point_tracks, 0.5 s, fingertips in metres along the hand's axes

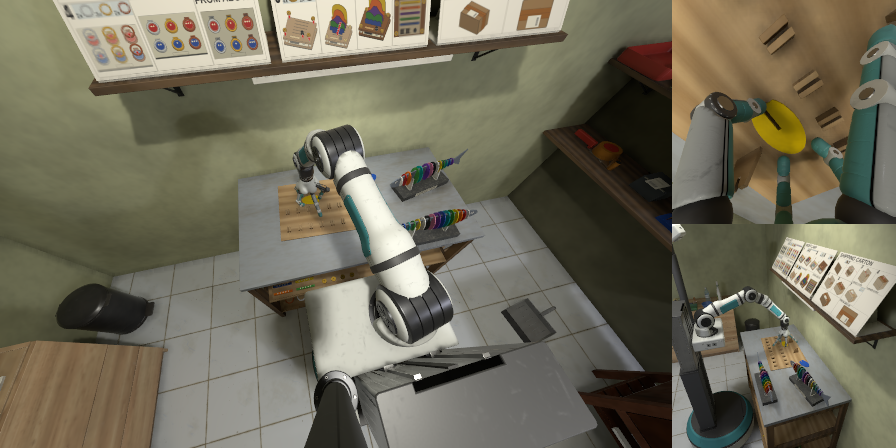R -128 -124 1093, -1 51 86, -98 15 -10, 75, tips 0 -46 146, 113 -37 129, 26 36 147, -27 36 147, -113 -37 129. Base. Head -14 59. Camera 897, 0 -51 -86
0: (306.3, 181.0, 0.990)
1: (318.5, 196.1, 1.098)
2: (299.2, 198.9, 1.089)
3 thumb: (0.000, -0.046, 0.146)
4 index: (0.113, -0.037, 0.129)
5 middle: (0.026, 0.036, 0.147)
6 ring: (-0.027, 0.036, 0.147)
7 little: (-0.113, -0.037, 0.129)
base: (0.000, 0.000, 0.000)
head: (-0.243, 1.032)

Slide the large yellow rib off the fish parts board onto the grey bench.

0: (292.0, 183.4, 0.986)
1: (306.2, 198.3, 1.094)
2: (285.7, 201.2, 1.084)
3 thumb: (0.000, -0.046, 0.147)
4 index: (0.114, -0.037, 0.129)
5 middle: (0.027, 0.040, 0.147)
6 ring: (-0.028, 0.039, 0.147)
7 little: (-0.112, -0.037, 0.129)
